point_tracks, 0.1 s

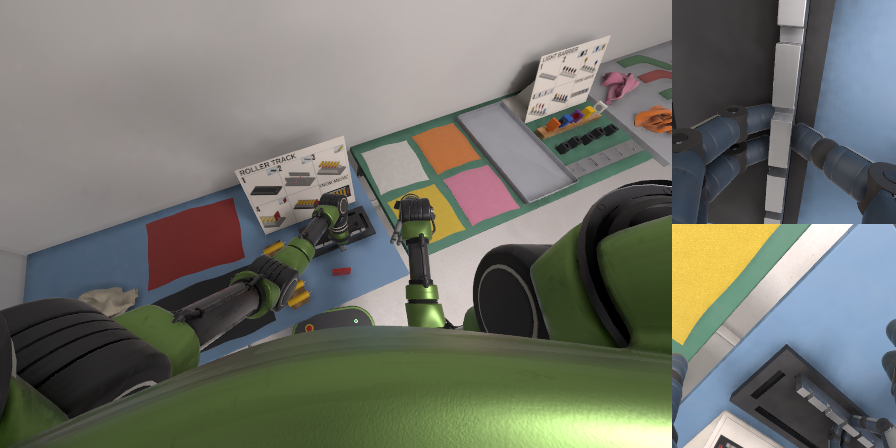R 234 -3 912, -1 41 91, -30 87 -39, 126, tips 0 -75 146, 12 74 147, -12 74 147. L 8 66 1011, -5 29 95, 37 89 -26, 6, tips 0 10 142, 12 -12 145, -12 -12 145. Base. Head -9 66. Camera 1794, 0 -41 -91
0: (408.3, 206.8, 0.802)
1: (403.3, 205.3, 0.940)
2: (395.1, 240.1, 0.883)
3: (0.000, -0.075, 0.146)
4: (0.012, 0.074, 0.147)
5: (-0.012, 0.074, 0.147)
10: (338.9, 231.6, 0.897)
11: (338.3, 242.2, 1.008)
12: (335.9, 236.5, 1.015)
13: (0.000, 0.010, 0.142)
14: (0.012, -0.012, 0.145)
15: (-0.012, -0.012, 0.145)
base: (0.000, 0.000, 0.000)
head: (-0.149, 1.149)

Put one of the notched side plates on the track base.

0: (408.2, 206.8, 0.802)
1: (403.2, 205.3, 0.940)
2: (395.0, 240.2, 0.883)
10: (338.6, 232.4, 0.902)
11: (337.9, 242.2, 1.014)
12: (336.0, 237.7, 1.019)
13: (0.000, -0.011, 0.131)
14: (0.012, 0.009, 0.135)
15: (-0.012, 0.008, 0.135)
